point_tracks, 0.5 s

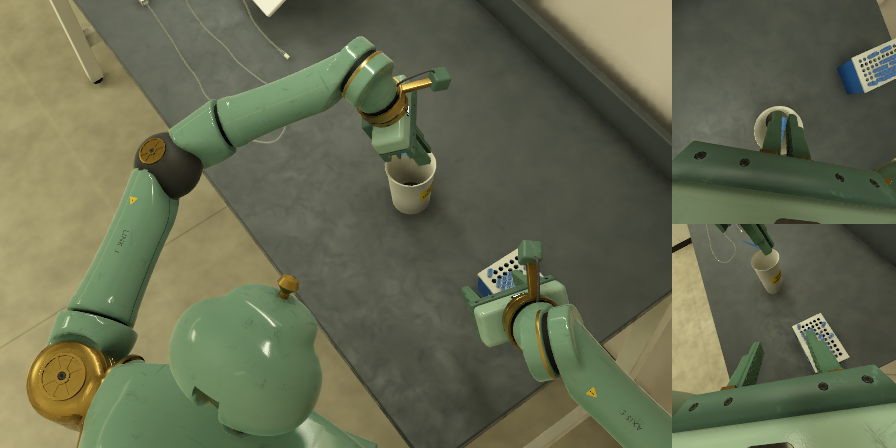R 209 84 1241, -17 -23 96, 95 -31 9, 60. L 127 -106 1394, 46 45 76, -7 88 -48, 8. Camera 1311, -8 -48 -87
0: (525.8, 316.2, 1.126)
1: (464.7, 296.3, 1.237)
2: (521.1, 277.3, 1.245)
10: (386.9, 107.9, 1.302)
11: (420.7, 159.9, 1.387)
12: (421.1, 143.9, 1.401)

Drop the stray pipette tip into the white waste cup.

0: (525.7, 316.2, 1.126)
1: (464.7, 296.3, 1.237)
2: (521.0, 277.3, 1.245)
10: (387.8, 113.2, 1.318)
11: (421.2, 164.1, 1.403)
12: (421.6, 148.6, 1.416)
